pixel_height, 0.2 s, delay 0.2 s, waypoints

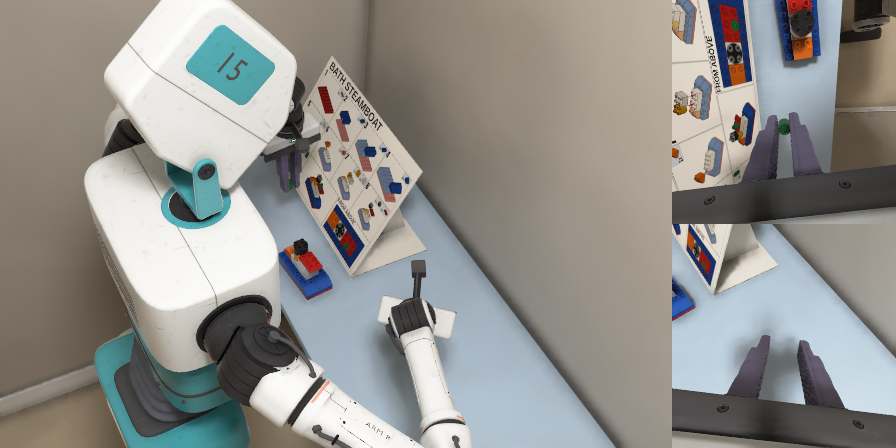R 192 1282 937, 18 77 62, 96 0 -27, 37. L -71 1284 1281, 1 100 6, -85 4 -52, 15. Base. Camera 1433, 2 74 67, 100 -2 0

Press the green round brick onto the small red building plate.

R421312151 L297223139501503496485 B500500500
